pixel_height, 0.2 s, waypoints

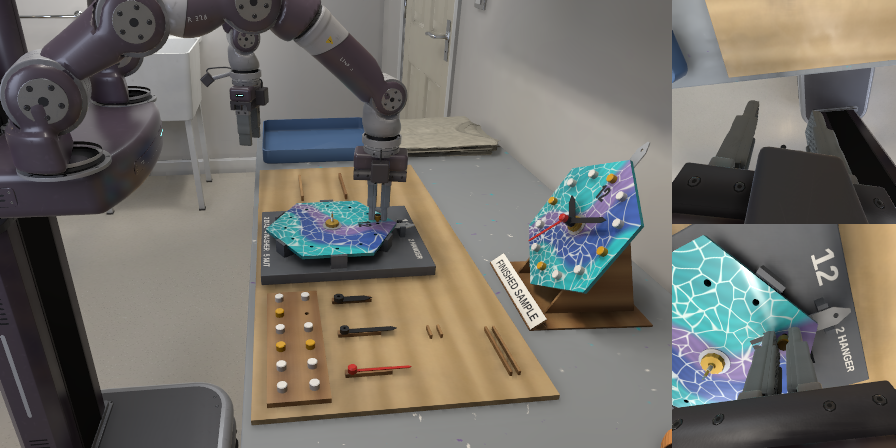R 81 451 929, -1 100 0, 100 1 -9, 12. L -200 400 1229, 0 100 0, -19 0 -98, 51. Base. Camera 530, 0 46 89, 100 0 0

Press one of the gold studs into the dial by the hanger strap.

R377213075500500500488 L249135130499501500500 B500500500
